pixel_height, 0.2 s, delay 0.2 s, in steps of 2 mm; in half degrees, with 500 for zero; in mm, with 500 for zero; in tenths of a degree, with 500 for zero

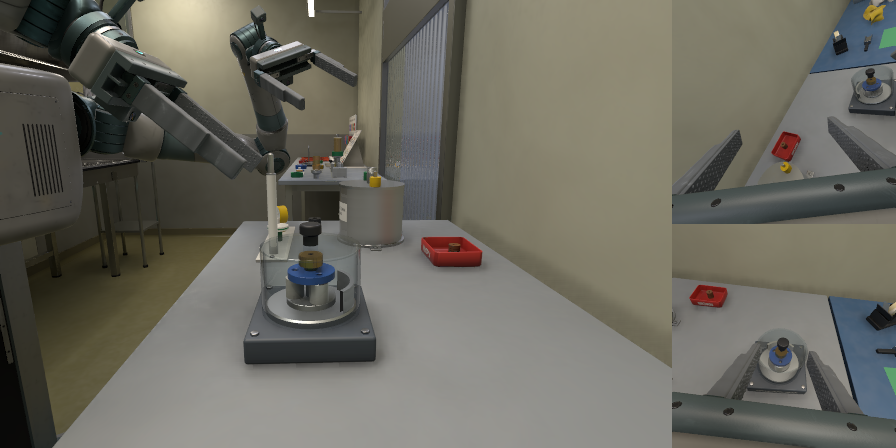R -107 30 445, 78 63 -2, -2 0 -100, 70. L -19 -84 805, 69 44 -58, -73 37 -58, 128. Base. Camera 1088, 0 22 97, 100 0 0

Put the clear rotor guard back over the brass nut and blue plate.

done
